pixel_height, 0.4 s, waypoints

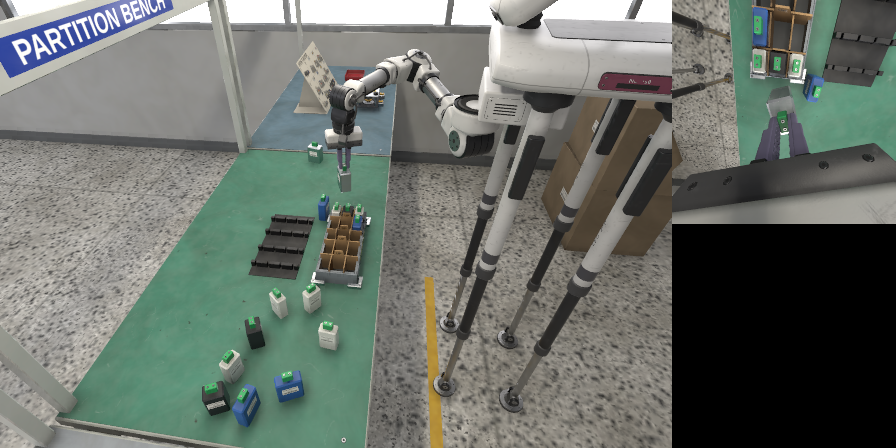R 11 640 1063, 0 100 1, -98 0 -19, 12. Base. Camera 852, -2 64 76, 100 2 0

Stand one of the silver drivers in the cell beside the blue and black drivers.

R344183205499536500488 B500500500
